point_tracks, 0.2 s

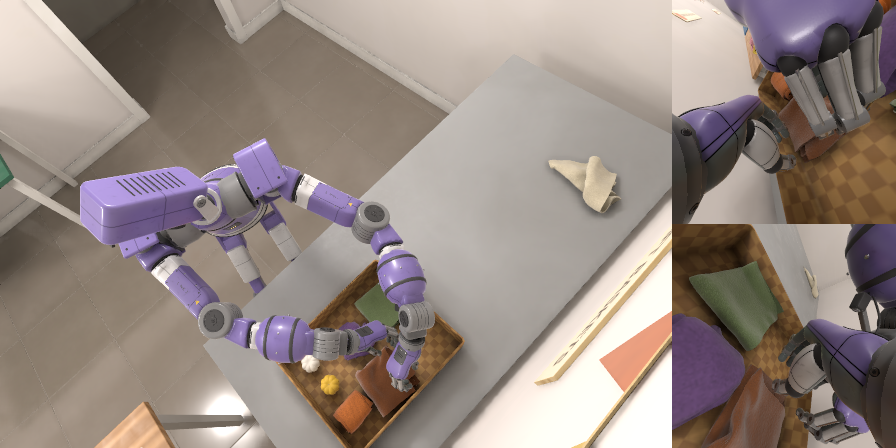R 137 351 1185, 49 64 59, 71 -69 16, 30, tips 15 24 124, 21 70 125, 4 70 125, -13 70 122. L 201 412 1143, 44 60 67, 71 -69 15, 30, tips 15 -24 124, 21 -70 125, 4 -69 125, -13 -70 122. Base. Camera 1311, -19 -41 -89
0: (364.0, 324.3, 1.114)
1: (376.8, 351.7, 1.181)
2: (388.9, 338.8, 1.189)
3: (0.015, 0.024, 0.124)
4: (0.021, 0.070, 0.125)
5: (0.004, 0.070, 0.125)
6: (-0.013, 0.070, 0.122)
10: (392.7, 354.7, 1.063)
11: (413.8, 365.0, 1.147)
12: (401.4, 378.4, 1.139)
13: (0.015, -0.024, 0.124)
14: (0.021, -0.070, 0.125)
15: (0.004, -0.069, 0.125)
16: (-0.013, -0.070, 0.122)
base: (0.000, 0.000, 0.000)

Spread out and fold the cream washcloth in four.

0: (360.4, 324.4, 1.089)
1: (375.1, 350.7, 1.158)
2: (387.5, 337.4, 1.163)
4: (0.021, 0.069, 0.125)
10: (390.0, 355.3, 1.038)
11: (413.4, 363.8, 1.121)
12: (400.6, 377.7, 1.116)
16: (-0.013, -0.069, 0.122)
